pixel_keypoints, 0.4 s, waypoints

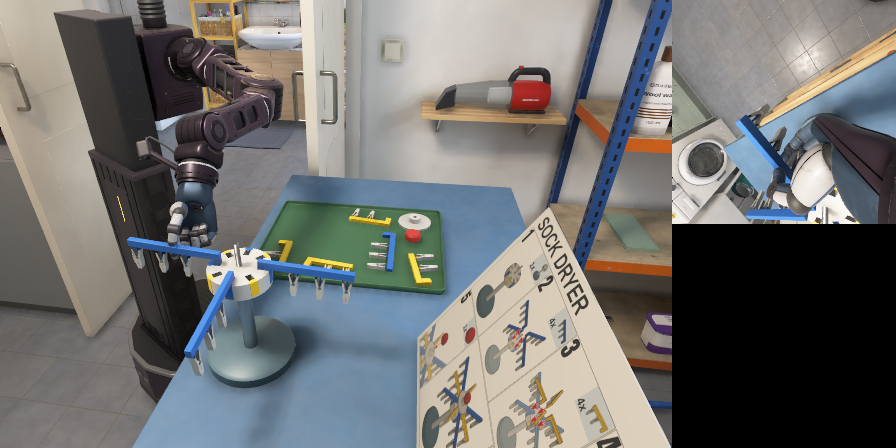R -231 42 641, 3 63 -78, -9 78 62, 4, tips 15 26 91, 16 46 92, 6 37 54, -8 36 48, -18 35 44. Base. Camera 556, -1 -86 -52

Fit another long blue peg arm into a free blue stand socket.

R357473505339540507340555503t500502499i501495497m500500499r500500499l501500500 B500500500
